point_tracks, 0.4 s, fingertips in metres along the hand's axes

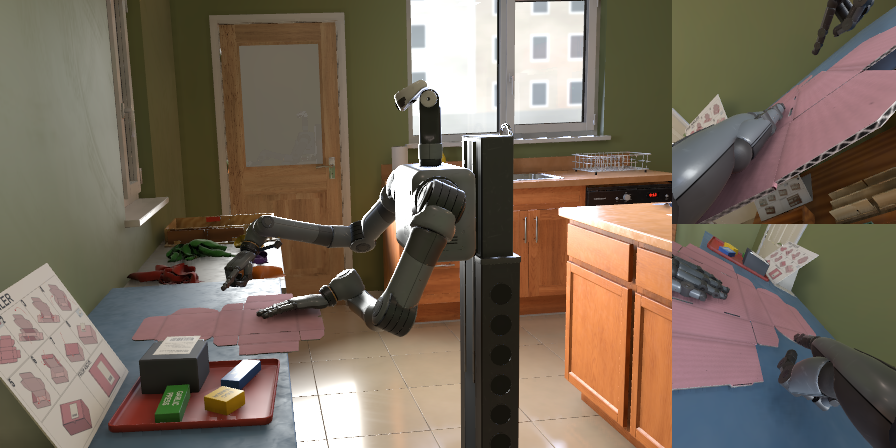R -304 219 2075, 0 100 -1, -57 -1 -82, 0, tips 36 81 87, 33 142 97, 6 41 65, -13 37 59. L -135 308 1878, -40 92 0, 86 38 33, 28, tips 58 -103 74, 33 -142 98, 6 -154 101, -22 -144 97. Base. Camera 1351, -4 -99 -16
0: (239.8, 253.9, 2.076)
1: (242.0, 291.2, 2.083)
2: (237.7, 291.7, 2.066)
3 thumb: (0.036, 0.081, 0.087)
4 index: (0.033, 0.142, 0.097)
5 middle: (0.006, 0.041, 0.065)
6 ring: (-0.013, 0.037, 0.059)
10: (305.0, 291.6, 1.878)
11: (295.7, 332.2, 1.886)
12: (280.9, 326.8, 1.870)
13 thumb: (0.058, -0.103, 0.074)
14 index: (0.033, -0.142, 0.098)
15 middle: (0.006, -0.154, 0.101)
16 ring: (-0.022, -0.144, 0.097)
base: (0.000, 0.000, 0.000)

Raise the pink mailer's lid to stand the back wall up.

0: (233.8, 255.5, 2.086)
1: (233.6, 293.0, 2.083)
2: (230.1, 293.0, 2.065)
3 thumb: (0.036, 0.082, 0.087)
4 index: (0.033, 0.145, 0.093)
10: (308.2, 298.3, 1.880)
11: (291.2, 336.6, 1.885)
12: (278.2, 328.7, 1.869)
14 index: (0.033, -0.143, 0.095)
15 middle: (0.006, -0.155, 0.100)
